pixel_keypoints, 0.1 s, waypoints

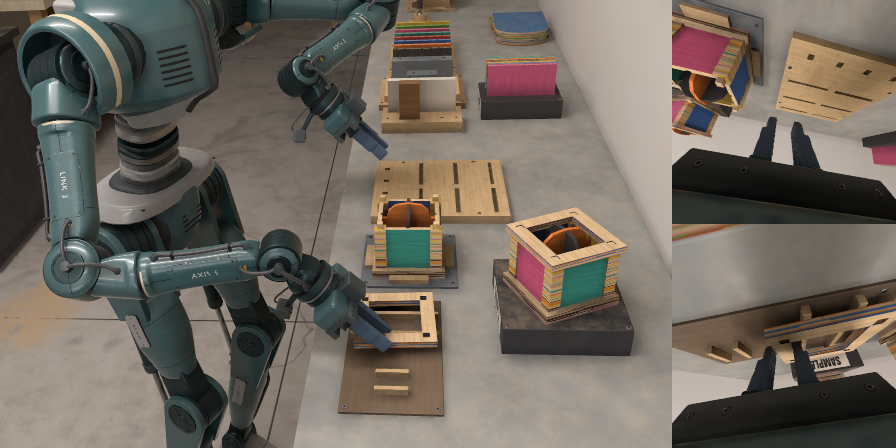R 71 172 1158, 73 61 32, 5 -51 86, 24. L 85 -144 1440, 74 61 28, 10 -51 85, 22. Base. Camera 758, -6 -86 -51

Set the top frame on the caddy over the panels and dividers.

R488598500545671509545658491 L497326499543381500542394500 B500500500
